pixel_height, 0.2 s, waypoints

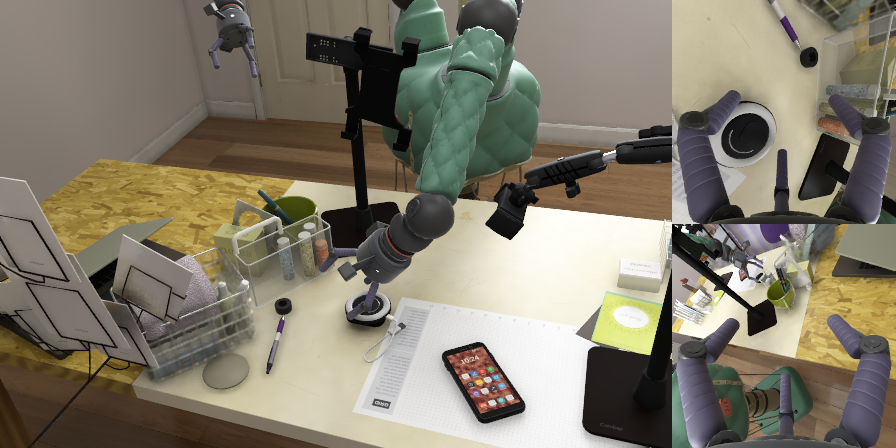R -277 523 1504, 18 48 -86, -98 -3 -21, 102. L -53 762 924, -62 76 22, -71 -65 25, 102. Camera 819, -5 55 83, 100 9 0

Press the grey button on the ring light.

R240063297500500500501 L344295042500500500500
